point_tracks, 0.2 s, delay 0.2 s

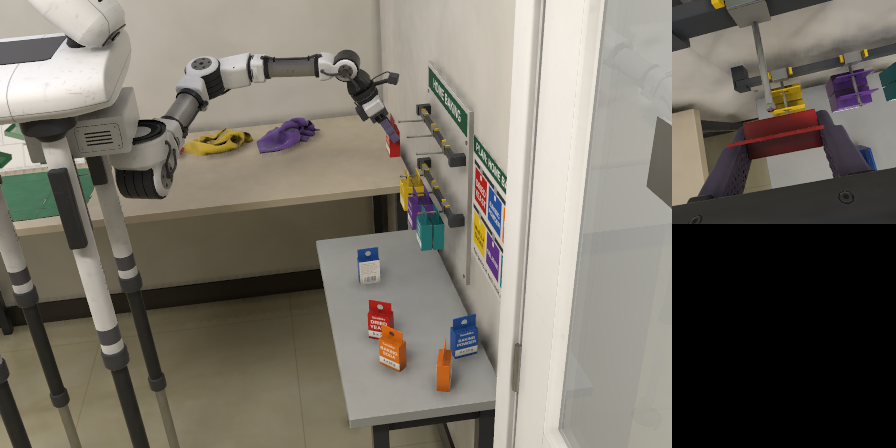R 150 -242 1928, 55 70 45, 11 47 -87, 55. Base. Camera 1093, -7 -87 -48
0: (367.3, 96.8, 1.874)
1: (388.8, 127.0, 1.961)
2: (393.9, 137.2, 1.895)
base: (0.000, 0.000, 0.000)

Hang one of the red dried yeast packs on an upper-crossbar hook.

0: (370.0, 96.3, 1.875)
1: (391.2, 126.6, 1.961)
2: (396.5, 136.5, 1.897)
